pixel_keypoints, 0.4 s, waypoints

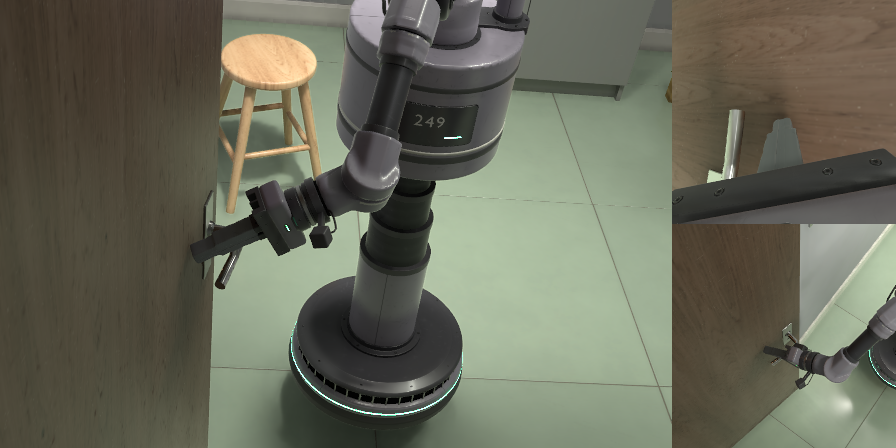R -194 39 1468, -92 40 5, -27 -54 -80, 0. Camera 2043, 10 -77 -64

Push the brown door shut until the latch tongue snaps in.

R406482502334536502327525502
